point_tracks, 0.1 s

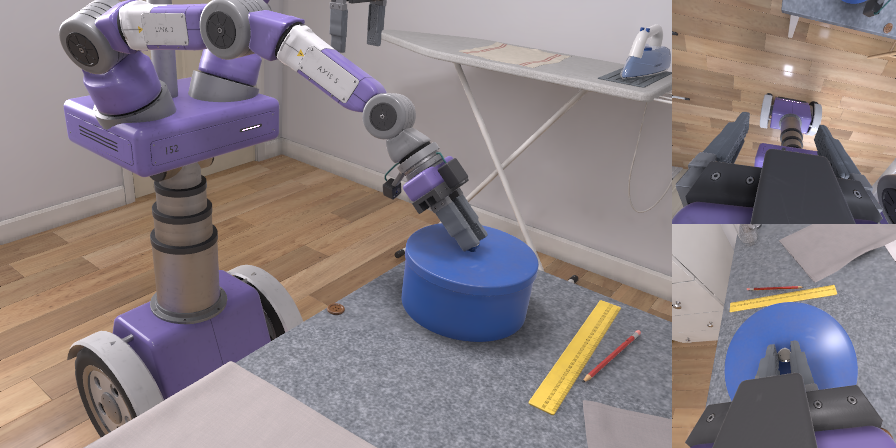R 206 20 933, 56 83 -4, -58 35 -74, 20. L 39 -340 1147, -5 89 45, -66 31 -68, 94. Camera 551, 5 -89 -45
0: (426.4, 170.6, 0.938)
1: (476.3, 231.3, 0.948)
2: (465.4, 240.9, 0.918)
10: (359.9, -28.5, 1.093)
11: (335.5, 44.2, 1.108)
12: (374.6, 37.5, 1.186)

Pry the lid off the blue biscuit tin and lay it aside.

0: (427.6, 162.5, 0.933)
1: (475.2, 225.8, 0.935)
2: (469.6, 230.6, 0.920)
